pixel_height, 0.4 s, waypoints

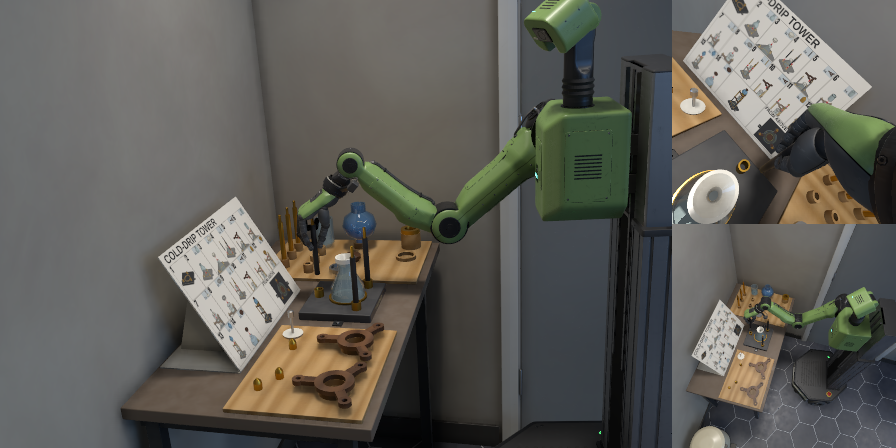R -102 637 1720, 1 100 0, -100 1 -5, 5, tips 15 40 124, 22 61 127, 4 59 127, -10 40 66. Base. Camera 780, -3 32 95, 100 8 0

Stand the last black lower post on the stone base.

R315250135500489500495t499515494i499496499m500494497r500500500
